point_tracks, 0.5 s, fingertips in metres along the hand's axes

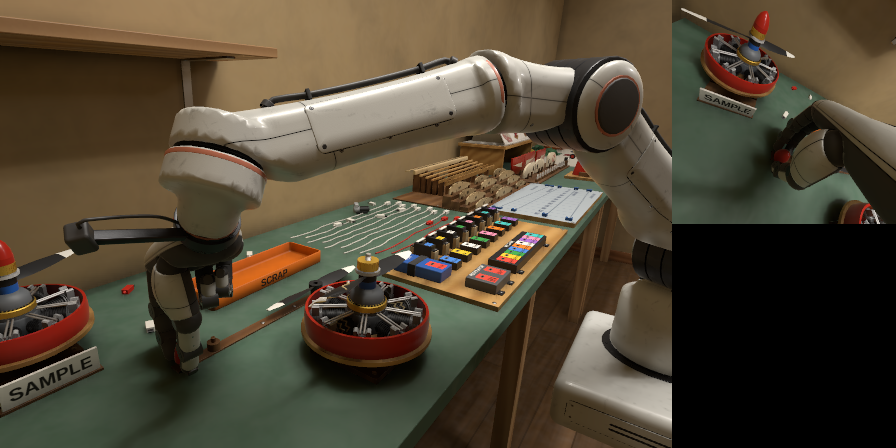R -194 160 547, -1 95 30, -54 -25 81, 19, tips 21 45 176, 34 84 178, 9 86 178, -14 62 79, -32 60 72. Base. Camera 334, 1 -96 -29
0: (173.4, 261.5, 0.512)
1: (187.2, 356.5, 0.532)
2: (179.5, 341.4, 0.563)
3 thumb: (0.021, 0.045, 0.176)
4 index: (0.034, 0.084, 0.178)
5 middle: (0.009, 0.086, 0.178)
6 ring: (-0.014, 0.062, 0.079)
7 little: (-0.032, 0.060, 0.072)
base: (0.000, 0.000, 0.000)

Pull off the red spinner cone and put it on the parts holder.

0: (173.5, 262.8, 0.512)
1: (189.1, 361.2, 0.525)
2: (178.2, 339.6, 0.570)
3 thumb: (0.021, 0.035, 0.177)
4 index: (0.034, 0.096, 0.178)
5 middle: (0.009, 0.096, 0.178)
6 ring: (-0.014, 0.060, 0.084)
7 little: (-0.031, 0.058, 0.077)
